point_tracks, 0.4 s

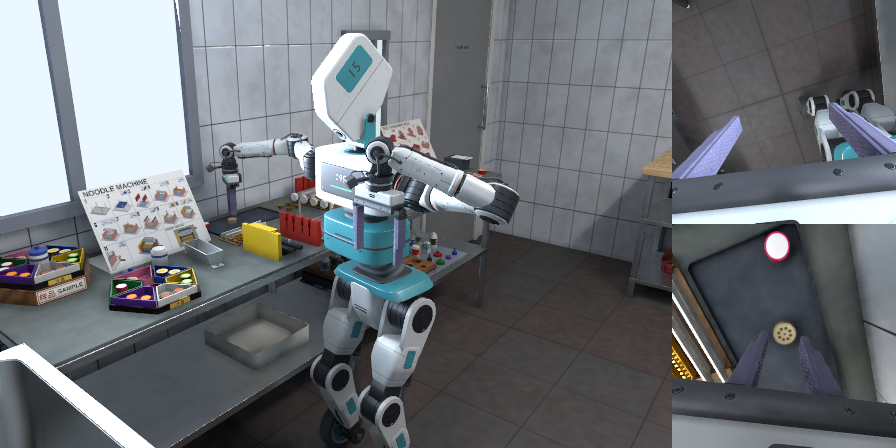R -441 -57 2372, 0 95 33, -37 -30 88, 45. L 105 70 1404, 0 95 32, -65 -24 72, 128. Base. Camera 1626, 0 -95 -32
0: (229.7, 182.4, 2.333)
1: (233.1, 211.8, 2.343)
2: (229.9, 207.6, 2.400)
10: (377.8, 205.4, 1.365)
11: (357.0, 243.0, 1.458)
12: (398.2, 259.5, 1.351)
base: (0.000, 0.000, 0.000)

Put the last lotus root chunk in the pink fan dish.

0: (230.1, 188.9, 2.343)
1: (233.6, 218.2, 2.353)
2: (230.4, 213.9, 2.410)
